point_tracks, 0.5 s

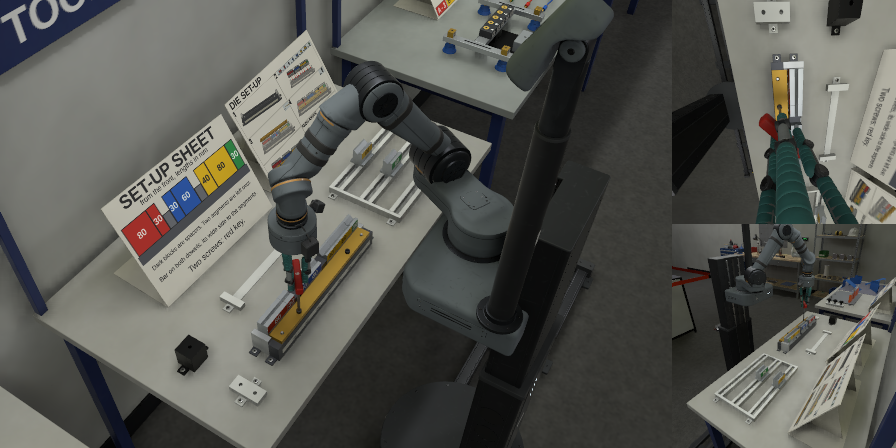R -91 122 1601, -1 67 74, -99 10 -10, 27. Base. Camera 2295, 0 -68 -73
0: (292.4, 242.3, 1.513)
1: (304.6, 276.5, 1.604)
2: (283.8, 278.6, 1.599)
base: (0.000, 0.000, 0.000)

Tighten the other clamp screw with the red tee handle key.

0: (292.2, 239.5, 1.519)
1: (298.6, 280.7, 1.596)
2: (289.9, 269.9, 1.616)
